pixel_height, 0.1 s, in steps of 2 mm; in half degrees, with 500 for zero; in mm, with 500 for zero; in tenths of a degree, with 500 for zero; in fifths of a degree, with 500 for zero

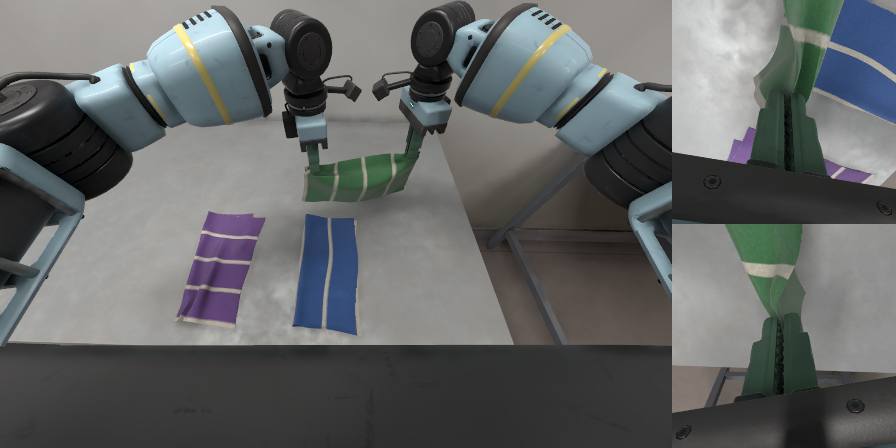R 168 334 430, 3 100 -4, -21 5 98, 3. L -46 333 385, 2 100 -4, 20 -4 -98, 3. Base. Head 0 55. Camera 1309, 0 82 57, 100 0 0

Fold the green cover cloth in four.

R417152488497485499501 L324175488497484499497 B500500500 E500500
